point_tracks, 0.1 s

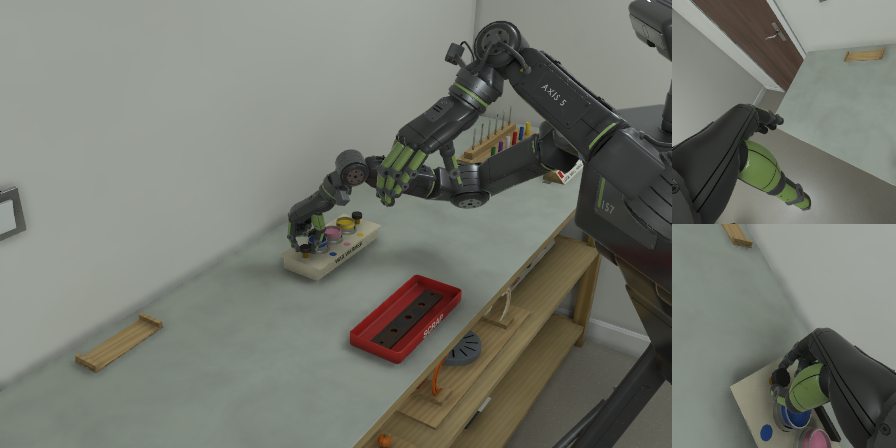R -70 53 1671, 0 88 47, -100 -2 3, 10, tips 15 30 124, 16 65 125, 6 43 70, -10 40 62, -21 39 56. L 124 -54 1050, 0 89 46, 94 -15 29, 96, tips 15 12 123, 21 -106 124, 4 -106 125, -13 -107 122, -28 -104 102. Base. Camera 885, 0 -89 -46
0: (304.0, 199.4, 1.615)
1: (311.3, 245.8, 1.671)
2: (298.5, 245.5, 1.672)
3: (0.015, 0.030, 0.124)
4: (0.016, 0.065, 0.125)
5: (0.006, 0.043, 0.070)
6: (-0.010, 0.040, 0.062)
7: (-0.021, 0.039, 0.056)
10: (424.2, 107.1, 0.995)
11: (455.0, 180.7, 1.067)
12: (382.8, 191.4, 1.033)
13: (0.015, 0.012, 0.123)
14: (0.021, -0.106, 0.124)
15: (0.004, -0.106, 0.125)
16: (-0.013, -0.107, 0.122)
17: (-0.028, -0.104, 0.102)
base: (0.000, 0.000, 0.000)

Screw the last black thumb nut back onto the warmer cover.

0: (303.5, 199.2, 1.615)
1: (308.1, 246.5, 1.667)
2: (300.6, 244.4, 1.675)
3: (0.016, 0.041, 0.121)
4: (0.017, 0.055, 0.122)
5: (0.006, 0.043, 0.067)
6: (-0.010, 0.040, 0.059)
7: (-0.020, 0.040, 0.054)
10: (424.5, 107.1, 0.995)
11: (455.2, 180.7, 1.067)
12: (383.1, 191.4, 1.033)
